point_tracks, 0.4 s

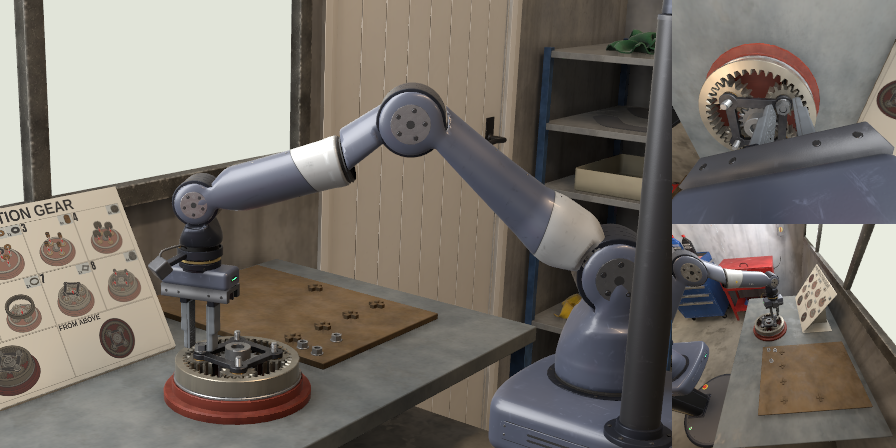R -208 180 1633, -2 97 25, -94 -10 32, 27. Base. Camera 673, 2 -97 -25
0: (199.2, 265.0, 1.603)
1: (213.9, 341.7, 1.626)
2: (186.4, 337.5, 1.641)
base: (0.000, 0.000, 0.000)

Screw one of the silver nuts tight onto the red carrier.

0: (199.1, 265.3, 1.603)
1: (206.1, 338.7, 1.638)
2: (194.3, 341.0, 1.627)
